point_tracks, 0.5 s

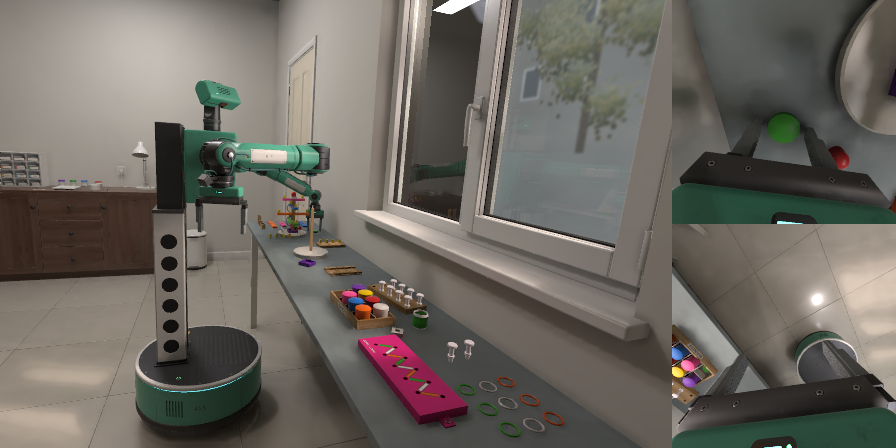R -325 13 1062, -5 98 18, -100 -5 0, 110. L -136 32 2324, -5 98 18, -100 -3 -9, 62. Base. Camera 494, 6 -98 -19
0: (220.7, 185.5, 1.040)
1: (243.8, 228.8, 1.062)
2: (198.1, 226.5, 1.062)
10: (313.9, 209.1, 2.302)
11: (306.6, 228.0, 2.320)
12: (319.8, 228.3, 2.328)
base: (0.000, 0.000, 0.000)

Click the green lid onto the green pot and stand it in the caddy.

0: (220.5, 185.5, 1.040)
1: (243.6, 228.8, 1.062)
2: (198.0, 226.5, 1.062)
10: (313.8, 210.1, 2.303)
11: (308.9, 229.0, 2.323)
12: (317.6, 229.2, 2.328)
